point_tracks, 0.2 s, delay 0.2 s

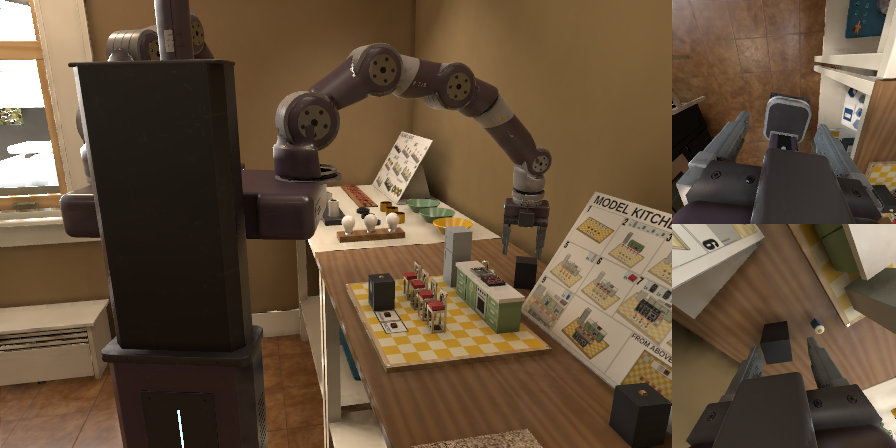R 448 61 1156, 5 92 39, -95 -8 31, 64. L -305 -50 1371, 2 96 28, 100 1 -9, 94. Base. Camera 493, -2 -96 -28
0: (526.0, 202.0, 1.109)
1: (539.5, 250.2, 1.144)
2: (502.3, 246.8, 1.169)
10: (225.1, 164.0, 1.337)
11: (248.1, 205.8, 1.366)
12: (209.1, 205.6, 1.376)
base: (0.000, 0.000, 0.000)

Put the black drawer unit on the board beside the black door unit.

0: (531.8, 202.3, 1.125)
1: (545.5, 249.4, 1.160)
2: (508.8, 246.0, 1.189)
10: (225.1, 164.0, 1.338)
11: (248.0, 205.8, 1.366)
12: (209.0, 205.6, 1.376)
